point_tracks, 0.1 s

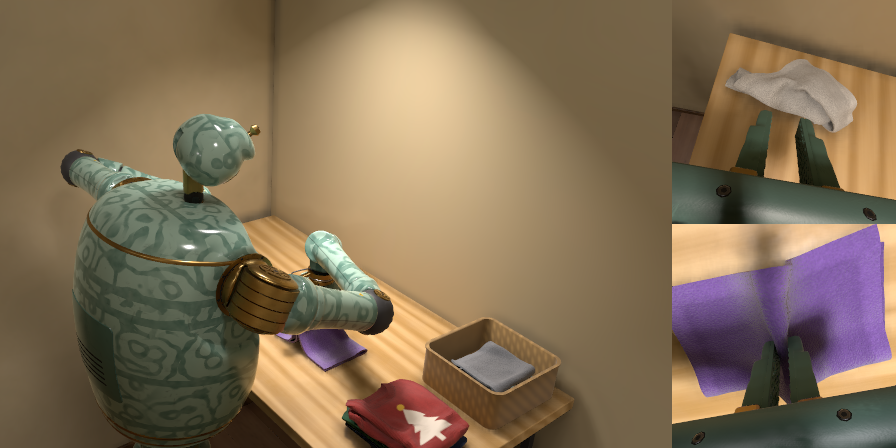R -45 246 1797, -7 90 42, -65 -36 67, 10. L -459 20 2014, -44 39 81, 79 -27 55, 24. Base. Camera 1041, 6 -91 -42
0: (320.4, 278.9, 1.746)
1: (321.1, 323.0, 1.787)
2: (313.6, 317.6, 1.807)
10: (184.0, 213.0, 1.917)
11: (179.8, 227.8, 2.026)
12: (165.7, 232.1, 2.002)
base: (0.000, 0.000, 0.000)

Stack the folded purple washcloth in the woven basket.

0: (321.4, 269.1, 1.735)
1: (321.6, 313.4, 1.777)
2: (315.0, 308.7, 1.794)
10: (184.0, 213.1, 1.917)
11: (179.8, 227.9, 2.026)
12: (165.7, 232.1, 2.002)
